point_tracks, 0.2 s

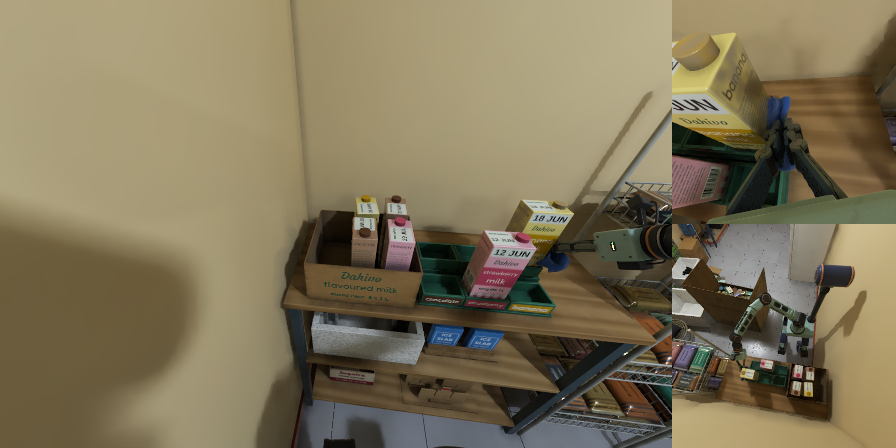R 573 61 629, -12 14 98, 98 -10 14, 3. Base. Head 4 35. Camera 553, 0 -81 -58
0: (611.7, 243.6, 0.511)
1: (550.4, 246.8, 0.627)
2: (557.8, 245.8, 0.630)
base: (0.000, 0.000, 0.000)
head: (0.063, 0.619)

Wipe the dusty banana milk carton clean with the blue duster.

0: (618.1, 234.1, 0.498)
1: (554.7, 239.4, 0.614)
2: (561.3, 238.5, 0.617)
